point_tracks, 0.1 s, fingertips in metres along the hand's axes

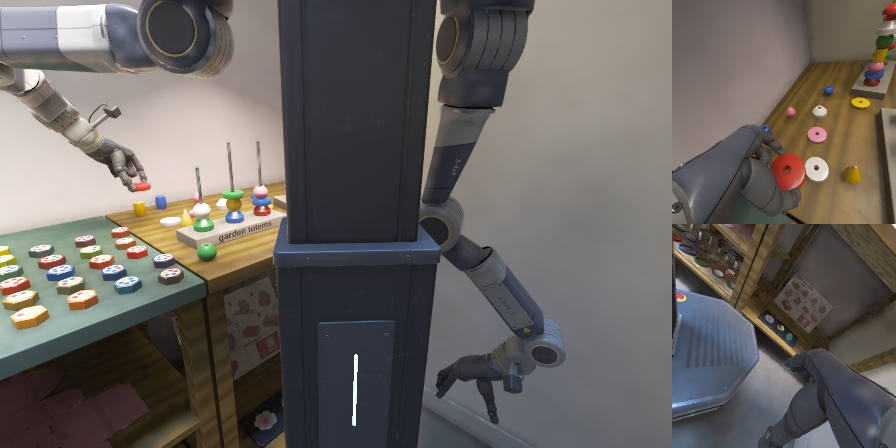R 288 398 774, 0 95 32, -80 -20 57, 96, tips 15 -12 123, 21 106 124, 4 106 125, -13 107 122, -28 104 102. L -530 -106 938, 37 87 32, 5 32 -95, 32, tips 15 -15 124, 15 -79 125, 6 -45 63, -10 -42 56, -22 -41 51. Base. Camera 1172, 1 -95 -32
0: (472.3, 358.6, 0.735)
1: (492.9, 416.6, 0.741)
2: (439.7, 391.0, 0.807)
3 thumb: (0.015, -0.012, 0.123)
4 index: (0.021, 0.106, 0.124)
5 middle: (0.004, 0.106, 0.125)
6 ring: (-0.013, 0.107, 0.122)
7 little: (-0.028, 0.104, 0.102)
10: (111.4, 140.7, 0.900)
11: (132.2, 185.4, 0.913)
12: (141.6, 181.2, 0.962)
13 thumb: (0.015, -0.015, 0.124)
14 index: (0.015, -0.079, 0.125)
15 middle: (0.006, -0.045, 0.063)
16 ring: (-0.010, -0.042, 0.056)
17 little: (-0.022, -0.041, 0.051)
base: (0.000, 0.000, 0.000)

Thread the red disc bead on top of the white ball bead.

0: (475.5, 360.7, 0.732)
1: (495.5, 419.0, 0.738)
2: (442.0, 392.6, 0.803)
10: (112.6, 137.7, 0.891)
11: (134.8, 182.3, 0.913)
12: (141.4, 179.4, 0.947)
13 thumb: (0.016, -0.032, 0.121)
14 index: (0.017, -0.060, 0.122)
15 middle: (0.007, -0.045, 0.063)
17 little: (-0.021, -0.041, 0.051)
base: (-0.001, -0.001, 0.000)
